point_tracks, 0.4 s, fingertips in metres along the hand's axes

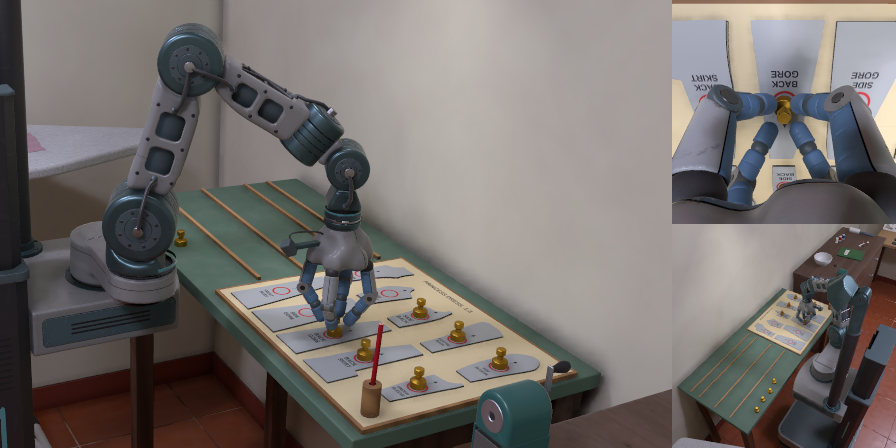R -1 150 1661, -7 93 36, 25 -33 91, 27, tips 0 -23 157, 23 0 158, 0 22 157, -23 0 158. Base. Camera 770, 7 -93 -35
0: (339.5, 246.3, 1.618)
1: (331.1, 318.7, 1.640)
2: (338.1, 307.2, 1.682)
3 thumb: (0.000, -0.023, 0.157)
4 index: (0.023, 0.000, 0.158)
5 middle: (0.000, 0.022, 0.157)
6 ring: (-0.023, 0.000, 0.158)
base: (0.000, 0.000, 0.000)

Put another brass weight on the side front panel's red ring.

0: (328.9, 227.9, 1.642)
1: (320.5, 299.9, 1.662)
2: (328.2, 288.4, 1.707)
3 thumb: (0.000, -0.025, 0.157)
4 index: (0.024, 0.000, 0.158)
5 middle: (0.000, 0.024, 0.157)
6 ring: (-0.024, 0.000, 0.158)
